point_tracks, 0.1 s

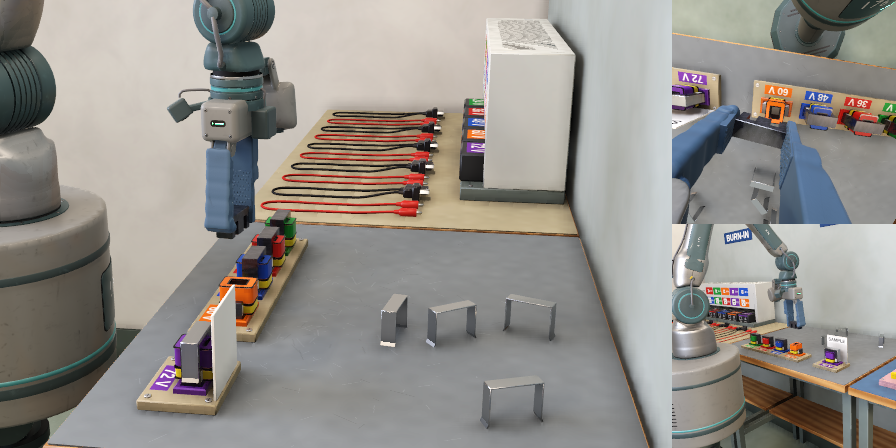R -120 -13 1192, 0 96 29, 28 -27 92, 54. Camera 481, 0 -96 -29
0: (236.6, 117.5, 1.157)
1: (227.9, 220.3, 1.158)
2: (250.2, 204.7, 1.226)

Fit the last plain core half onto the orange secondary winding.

0: (237.6, 149.7, 1.175)
1: (235.8, 248.2, 1.186)
2: (246.1, 236.2, 1.234)
